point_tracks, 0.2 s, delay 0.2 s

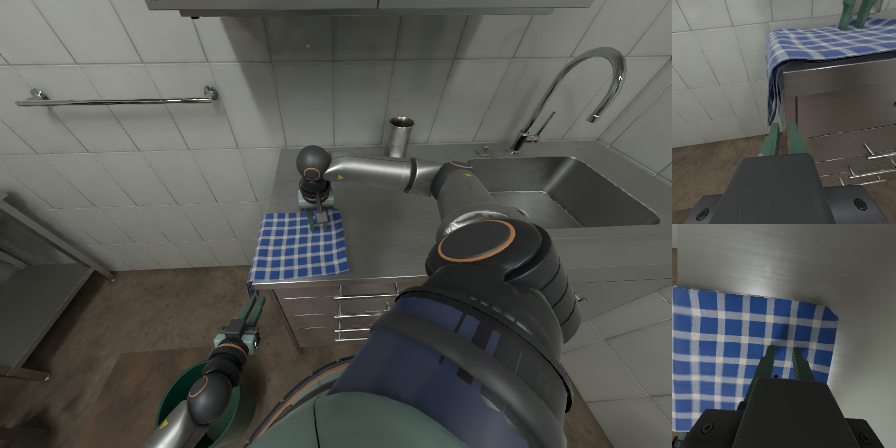R -49 6 634, -2 56 83, 99 -9 8, 25. L -206 202 588, 3 -40 92, 100 2 -3, 13. Head -48 48. Camera 1402, 0 -67 -74
0: (315.2, 197.7, 0.534)
1: (309.6, 226.0, 0.632)
2: (325.4, 224.6, 0.636)
10: (236.7, 340.1, 0.478)
11: (262.8, 300.1, 0.587)
12: (250.4, 299.7, 0.588)
head: (-0.839, 0.839)

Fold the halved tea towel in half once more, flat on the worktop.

0: (315.3, 198.6, 0.537)
1: (309.7, 226.7, 0.634)
2: (325.4, 225.3, 0.638)
10: (231.2, 354.0, 0.456)
11: (261.6, 309.9, 0.565)
12: (244.4, 309.4, 0.567)
